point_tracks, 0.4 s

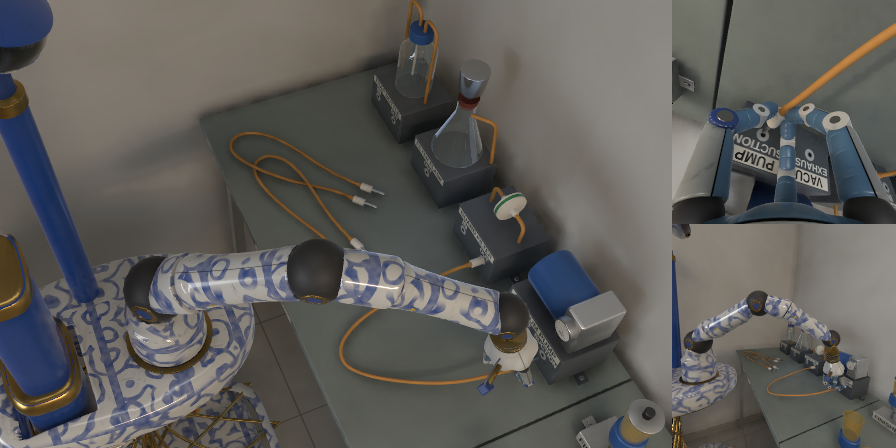R 331 263 1521, 24 46 85, -43 -74 52, 7, tips 0 -16 146, 6 6 142, -4 8 143. Base. Camera 1440, 4 -57 -82
0: (509.4, 342.5, 1.419)
1: (516.8, 370.3, 1.514)
2: (509.0, 358.3, 1.528)
3: (0.000, -0.016, 0.146)
4: (0.006, 0.006, 0.142)
5: (-0.004, 0.008, 0.143)
base: (0.000, 0.000, 0.000)

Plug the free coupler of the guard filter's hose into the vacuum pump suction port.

0: (509.7, 341.2, 1.421)
1: (518.1, 370.3, 1.515)
2: (508.7, 355.9, 1.532)
3: (0.000, 0.009, 0.131)
4: (-0.015, -0.009, 0.125)
5: (0.016, -0.009, 0.124)
